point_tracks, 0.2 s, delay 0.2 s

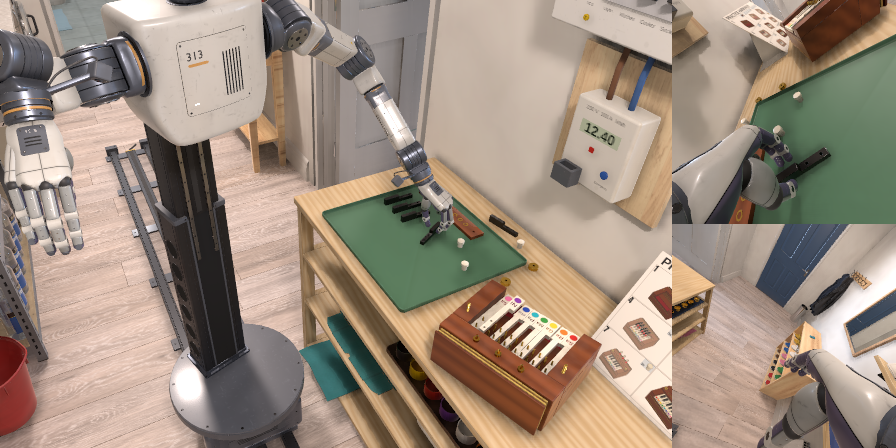R -374 -9 788, -1 79 61, 38 57 -73, 96, tips 15 -12 123, 21 106 124, 4 106 125, -13 107 122, -28 104 102. L 292 5 1661, 1 80 61, -79 -36 49, 25, tips 15 -27 124, 24 -66 126, 6 -67 126, -10 -41 66, -21 -39 60. Base. Camera 1056, 0 -79 -61
0: (43.2, 142.3, 0.714)
1: (68.8, 195.0, 0.830)
2: (71.5, 241.4, 0.746)
3: (0.015, -0.012, 0.123)
4: (0.021, 0.106, 0.124)
5: (0.004, 0.106, 0.125)
6: (-0.013, 0.107, 0.122)
7: (-0.028, 0.104, 0.102)
10: (437.2, 191.1, 1.588)
11: (426.7, 221.9, 1.672)
12: (439.9, 227.4, 1.650)
13: (0.015, -0.027, 0.124)
14: (0.024, -0.066, 0.126)
15: (0.006, -0.067, 0.126)
16: (-0.010, -0.041, 0.066)
17: (-0.021, -0.039, 0.060)
base: (0.000, 0.000, 0.000)

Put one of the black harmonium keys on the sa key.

0: (43.0, 142.0, 0.715)
1: (68.6, 194.7, 0.831)
2: (71.3, 241.1, 0.746)
10: (436.8, 193.1, 1.592)
11: (426.3, 223.8, 1.676)
12: (439.5, 229.3, 1.654)
15: (0.006, -0.067, 0.125)
16: (-0.010, -0.041, 0.065)
17: (-0.022, -0.039, 0.059)
